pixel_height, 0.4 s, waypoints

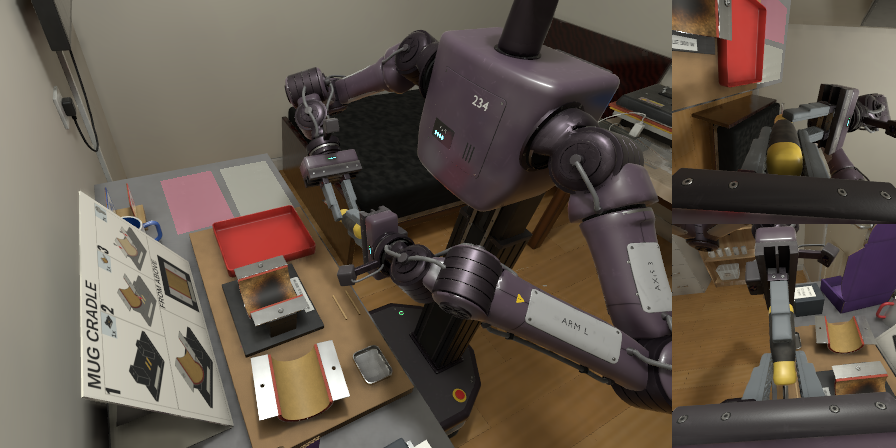R 56 482 571, 35 51 -78, -91 -1 -41, 26. L 71 480 537, -38 34 86, -18 -94 29, 29. Base. Camera 735, 5 67 74, 100 -8 0

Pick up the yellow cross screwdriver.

R345212253500500500524 L353223255499500501471 B499500500
